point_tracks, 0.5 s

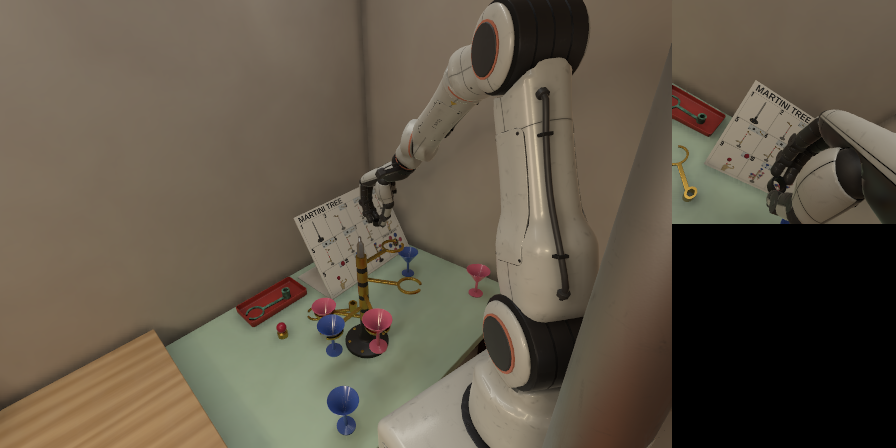R 121 -17 1040, 7 86 51, -58 -38 72, 18, tips 22 45 176, 33 85 178, 9 84 178, -14 60 80, -31 60 72. Base. Camera 790, -9 -87 -48
0: (376.0, 179.4, 0.979)
1: (380.7, 219.5, 1.026)
2: (372.1, 214.7, 1.054)
3: (0.022, 0.045, 0.176)
4: (0.033, 0.085, 0.178)
5: (0.009, 0.084, 0.178)
6: (-0.014, 0.060, 0.080)
7: (-0.031, 0.060, 0.072)
base: (0.000, 0.000, 0.000)

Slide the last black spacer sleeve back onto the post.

0: (371.4, 150.8, 0.912)
1: (374.5, 194.5, 0.964)
2: (371.3, 191.1, 0.983)
3: (0.022, 0.054, 0.174)
4: (0.032, 0.080, 0.177)
5: (0.009, 0.080, 0.176)
6: (-0.014, 0.059, 0.080)
